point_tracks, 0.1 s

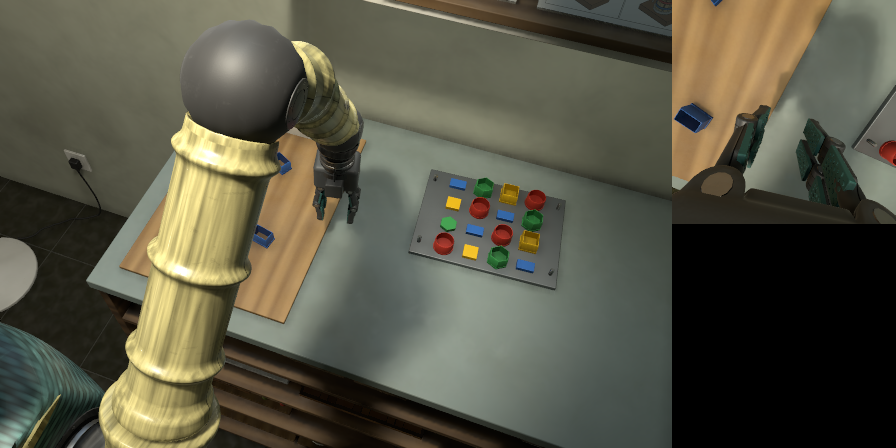R 1 -34 1240, -1 56 83, 99 12 -8, 47. Base. Camera 1091, 1 -57 -82
0: (336.3, 167.6, 1.141)
1: (319.2, 203.9, 1.242)
2: (352.3, 208.0, 1.237)
base: (0.000, 0.000, 0.000)

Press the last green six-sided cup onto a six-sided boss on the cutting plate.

0: (306.6, 162.9, 1.145)
1: (291.9, 199.9, 1.246)
2: (324.9, 203.1, 1.243)
